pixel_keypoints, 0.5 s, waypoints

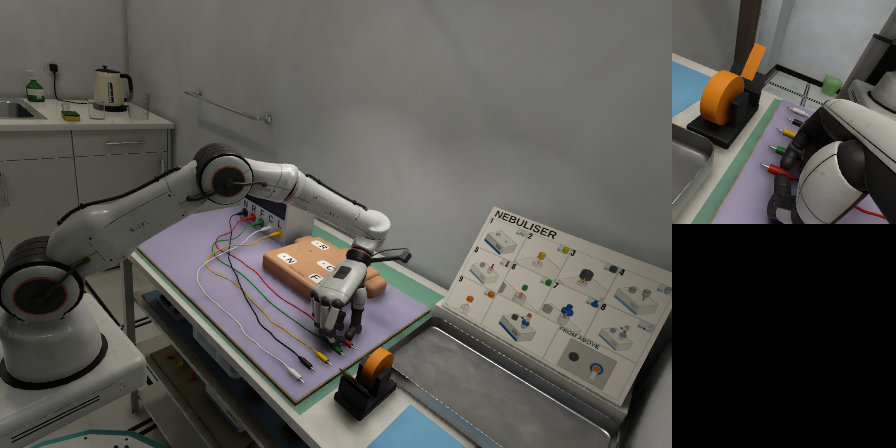R 18 281 917, -1 99 12, -65 9 -75, 0, tips 25 51 155, 26 80 156, 9 61 105, -14 57 94, -30 56 84. Base. Camera 1424, 16 -90 -39

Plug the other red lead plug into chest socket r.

R507606501510676504503681499t500503499i501497498m500499495r500500496l500500496 B500500500
